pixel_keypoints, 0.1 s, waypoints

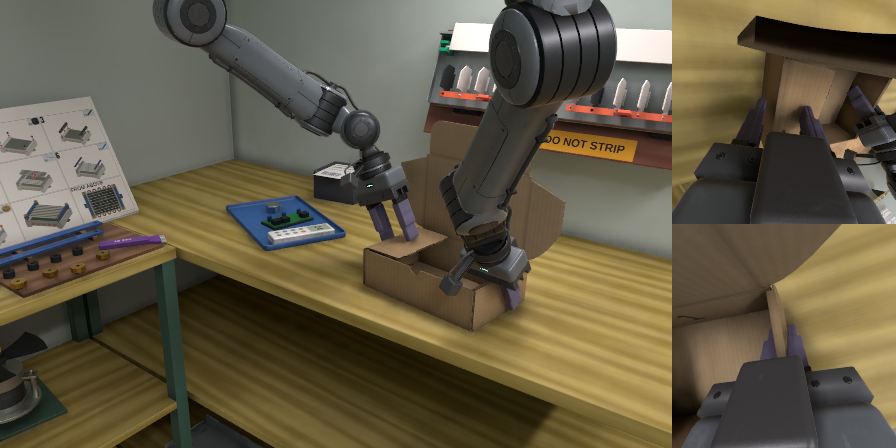R 288 123 1063, 39 66 65, 69 26 -68, 13. L 118 20 1182, 36 92 14, 64 -13 -76, 50. Base. Camera 512, 0 -94 -35

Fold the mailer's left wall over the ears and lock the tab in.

R652548500662609499677618502 L539426499575512501549518501 B500500500
